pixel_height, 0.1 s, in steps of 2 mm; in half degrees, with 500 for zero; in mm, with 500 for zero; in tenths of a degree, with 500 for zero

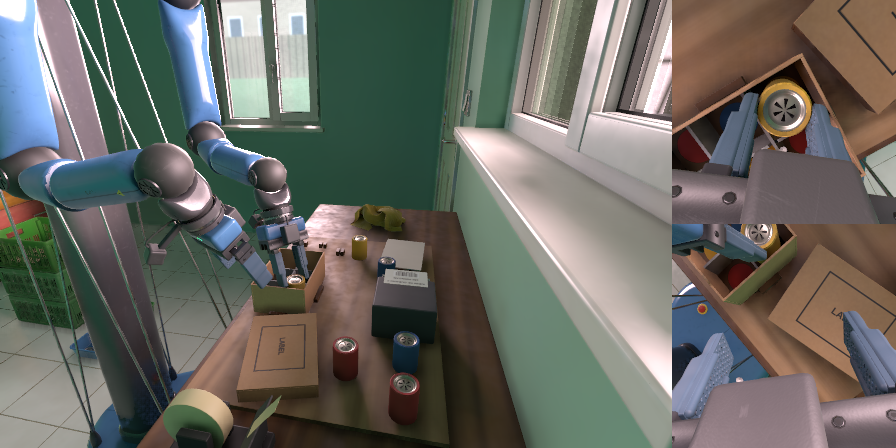R -166 313 554, 31 88 35, 74 0 -67, 94. L -98 397 666, 21 94 -27, -79 0 -62, 42. Base. Camera 1282, 0 38 92, 100 1 0

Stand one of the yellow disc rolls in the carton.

R244267485 L292279439500500500490 B500500500
